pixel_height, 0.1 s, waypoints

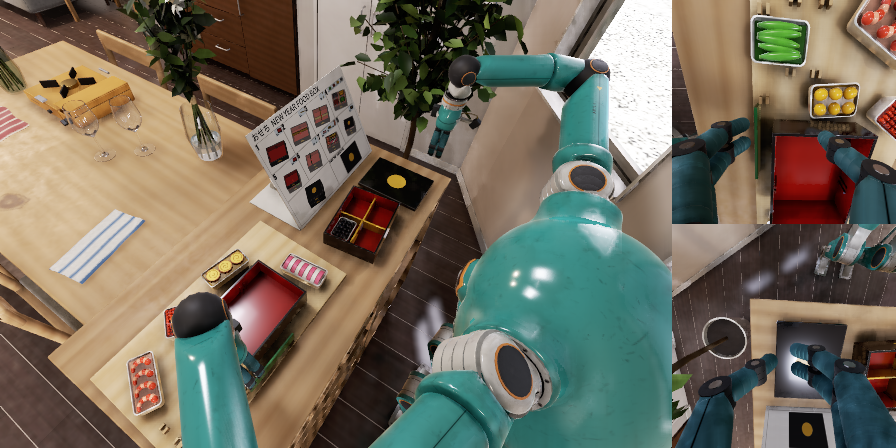R 325 633 773, 0 100 -1, -44 0 -90, 13, tips 0 -16 145, 12 15 147, -12 15 147. L -167 682 184, -1 100 4, -83 -3 56, 74, tips 0 46 145, 12 -45 147, -12 -45 147. Base. Camera 777, 4 79 61, 100 -4 0

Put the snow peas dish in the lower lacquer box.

R436148143500500500499t500500500i500500500m500501500 L200410077497504497506t500503500i500497500m500497500 B500500500
